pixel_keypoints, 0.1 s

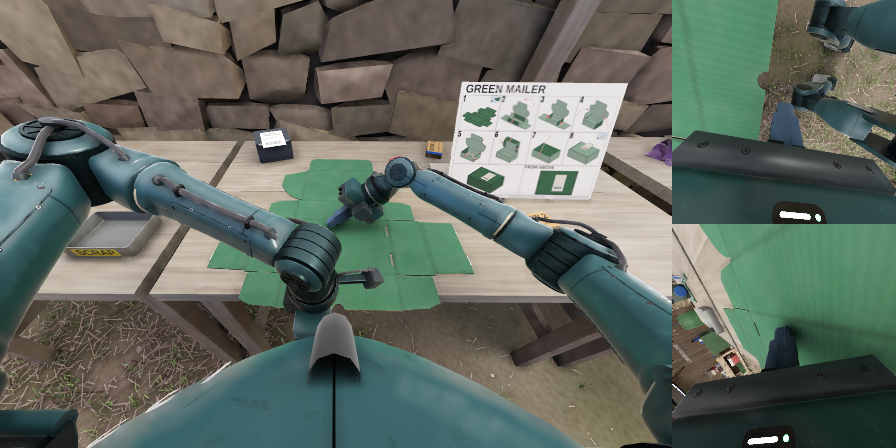R -9 -7 577, -72 48 51, 70 50 51, 0. L -30 179 407, 0 68 73, -4 73 -68, 0. Base. Head 0 46. Camera 1205, 0 -70 -72

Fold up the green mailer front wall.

R532459512494494514499500513 L477597520481653511483632520 B500500500 E499500
